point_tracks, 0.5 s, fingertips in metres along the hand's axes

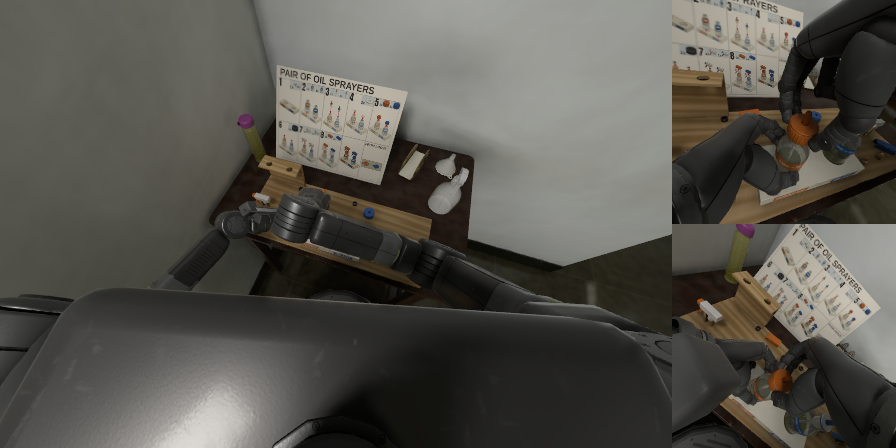R -71 -21 612, 0 44 90, 14 -89 43, 30, tips 14 24 124, 24 68 125, 6 69 125, -10 42 56, -22 41 51. L -75 9 681, 71 51 50, -32 85 -41, 40, tips 15 -18 125, 24 -73 126, 7 -73 126, -10 -43 56, -22 -42 51. Base. Head 4 64. Camera 1427, 0 -44 -90
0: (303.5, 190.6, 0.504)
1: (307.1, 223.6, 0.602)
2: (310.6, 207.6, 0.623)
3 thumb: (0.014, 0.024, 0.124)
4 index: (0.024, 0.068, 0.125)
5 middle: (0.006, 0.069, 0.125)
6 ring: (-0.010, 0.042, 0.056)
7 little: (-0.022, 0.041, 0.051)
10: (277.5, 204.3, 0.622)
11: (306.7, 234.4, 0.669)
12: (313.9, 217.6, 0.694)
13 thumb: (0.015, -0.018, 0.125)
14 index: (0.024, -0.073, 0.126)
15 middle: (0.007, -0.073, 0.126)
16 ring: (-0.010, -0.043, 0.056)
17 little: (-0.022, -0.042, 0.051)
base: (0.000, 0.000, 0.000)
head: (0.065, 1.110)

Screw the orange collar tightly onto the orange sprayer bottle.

0: (303.3, 190.9, 0.505)
1: (306.8, 225.4, 0.600)
2: (311.2, 206.3, 0.626)
3 thumb: (0.014, 0.019, 0.124)
4 index: (0.024, 0.074, 0.125)
5 middle: (0.006, 0.075, 0.125)
6 ring: (-0.011, 0.042, 0.056)
7 little: (-0.021, 0.041, 0.051)
10: (277.6, 204.4, 0.622)
11: (307.8, 232.4, 0.672)
12: (313.2, 219.7, 0.691)
13 thumb: (0.019, -0.060, 0.109)
14 index: (0.021, -0.049, 0.119)
15 middle: (0.006, -0.049, 0.117)
17 little: (-0.022, -0.042, 0.050)
